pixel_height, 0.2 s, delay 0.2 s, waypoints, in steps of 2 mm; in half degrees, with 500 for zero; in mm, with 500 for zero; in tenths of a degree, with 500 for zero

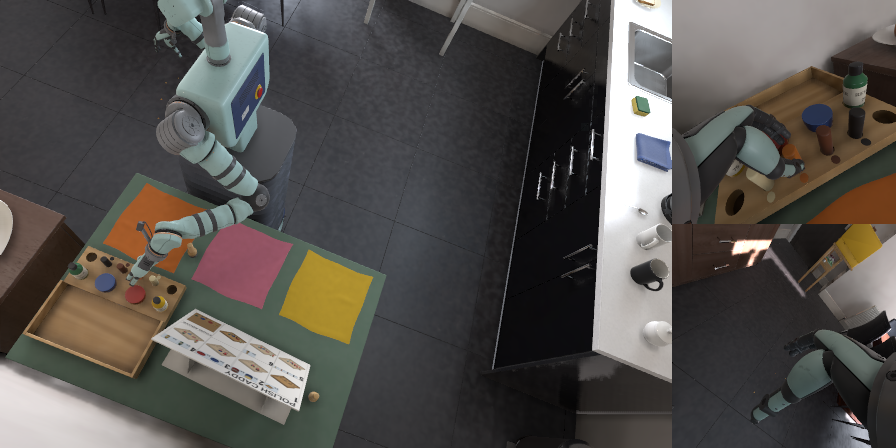R -422 1293 1288, 15 99 -5, -93 16 33, 81, tips 13 -10 103, 18 89 104, 3 90 105. L -384 1324 402, -39 91 11, 33 3 94, 34, tips 13 -16 104, 17 -63 105, 3 -63 105. Base. Camera 2214, 17 89 42, 98 -19 0

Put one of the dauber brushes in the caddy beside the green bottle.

R168052461501500501500 L129265470497508494504t500502500i500499500m500498500 B500500500
